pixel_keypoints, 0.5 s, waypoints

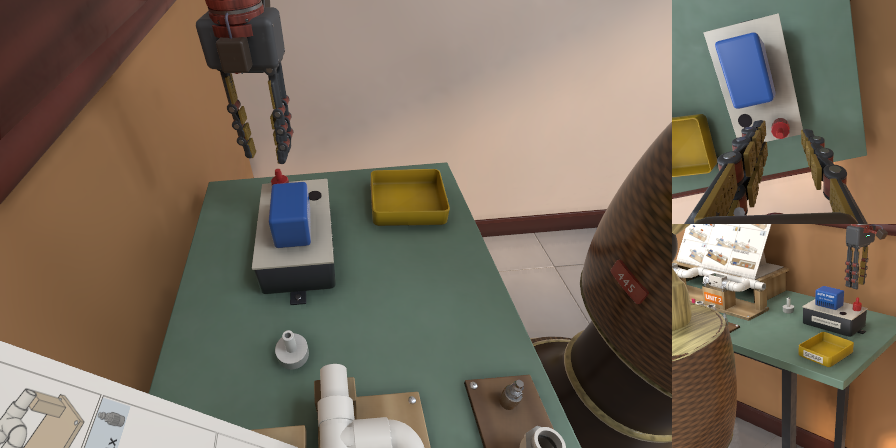R -106 -121 571, 6 71 70, -99 -4 12, 40. Camera 474, -5 -71 -70

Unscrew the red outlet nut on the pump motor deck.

R430333615456439588430424611
